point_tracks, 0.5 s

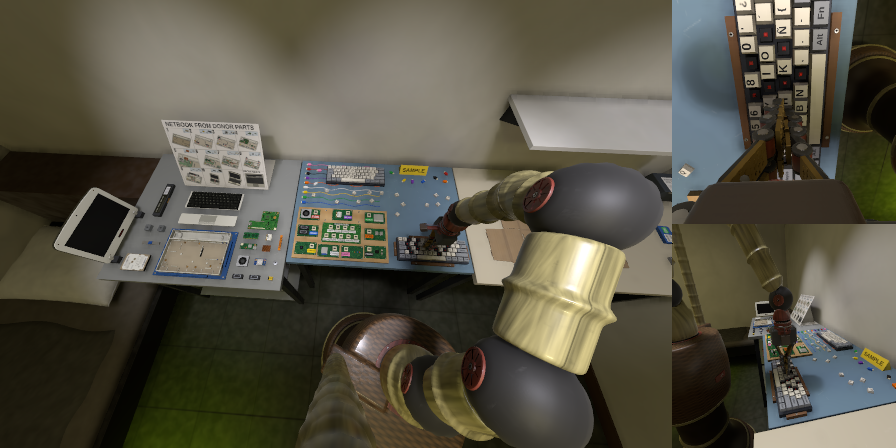R 384 92 924, 0 45 89, -5 89 -45, 0. Base. Camera 919, 0 -45 -89
0: (440.3, 233.5, 0.817)
1: (427.8, 243.1, 0.929)
2: (428.5, 247.6, 0.920)
base: (0.000, 0.000, 0.000)

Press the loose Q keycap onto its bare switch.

0: (431.6, 218.3, 0.820)
1: (418.6, 226.7, 0.938)
2: (422.4, 236.7, 0.917)
